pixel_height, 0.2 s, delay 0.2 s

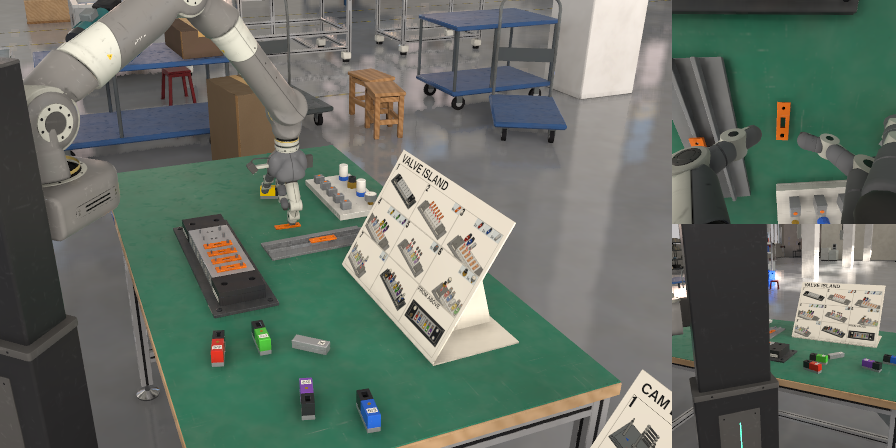R -122 768 1709, -2 100 5, -31 -5 95, 45, tips 0 -41 167, 30 125 157, 0 27 160, -30 125 157. Base. Camera 809, 0 42 91, 100 0 0

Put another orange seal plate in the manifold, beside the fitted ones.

R287211041500500500487t500512491i500500500m500499500r500500500 B500500500
